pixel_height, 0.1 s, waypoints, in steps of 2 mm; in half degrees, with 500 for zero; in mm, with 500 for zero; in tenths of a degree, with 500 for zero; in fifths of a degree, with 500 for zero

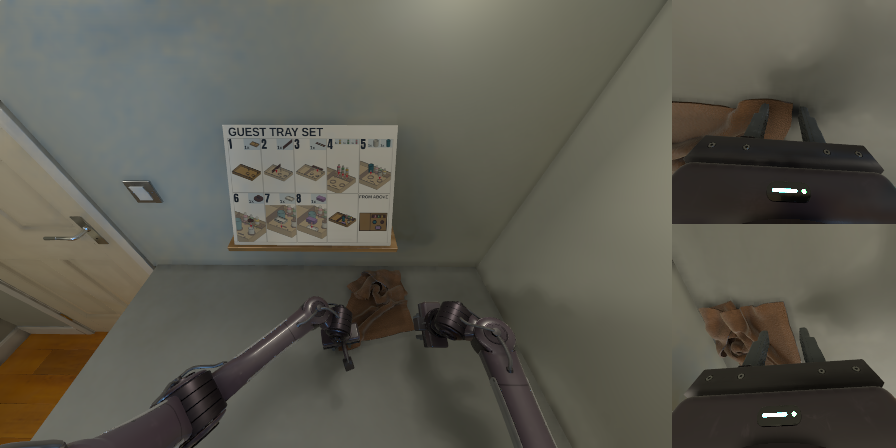R 256 708 288, -5 95 31, -1 31 -95, 44. L 17 803 268, 5 100 6, -98 6 -16, 42. Base. Head 0 43. Camera 1619, 0 68 73, 100 0 0

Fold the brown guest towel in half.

R418326455500500500500 L340345406500500500499 B500500500 E497500
